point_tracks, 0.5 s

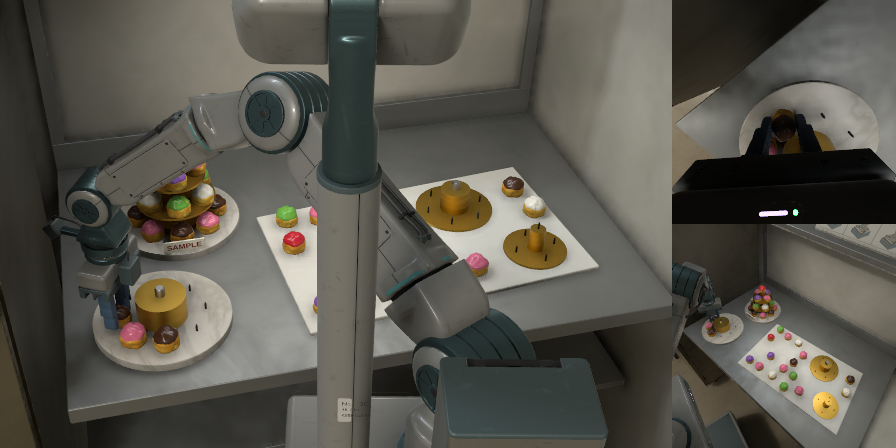R -341 139 1516, -1 80 60, 27 -58 77, 32. Camera 1068, 1 -79 -61
0: (105.9, 252.1, 1.444)
1: (108.9, 323.0, 1.496)
2: (123.5, 301.4, 1.536)

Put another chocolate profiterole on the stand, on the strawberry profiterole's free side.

0: (105.7, 252.2, 1.444)
1: (106.5, 326.4, 1.490)
2: (125.4, 298.4, 1.542)
